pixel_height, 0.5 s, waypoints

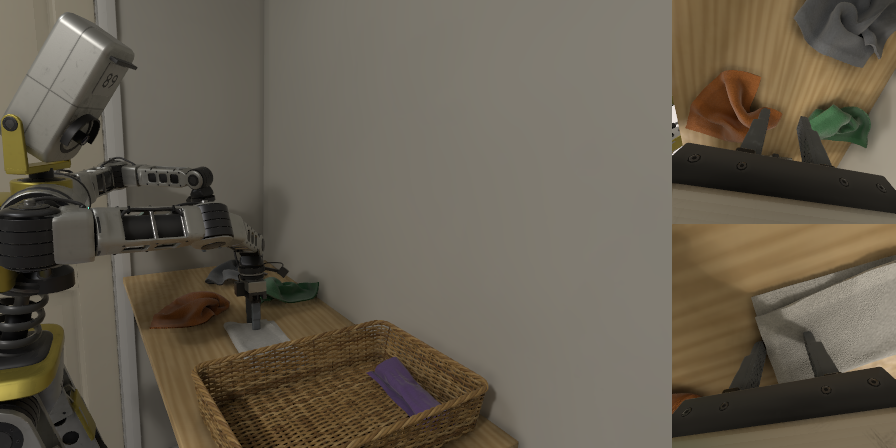R -202 514 1119, 5 99 -11, 42 -12 -90, 50. L -366 362 1319, 13 99 6, 86 -14 48, 37. Base. Camera 532, 1 21 98, 100 -4 0

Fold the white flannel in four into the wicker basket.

R253323014500500500491 L210245171 B500500500
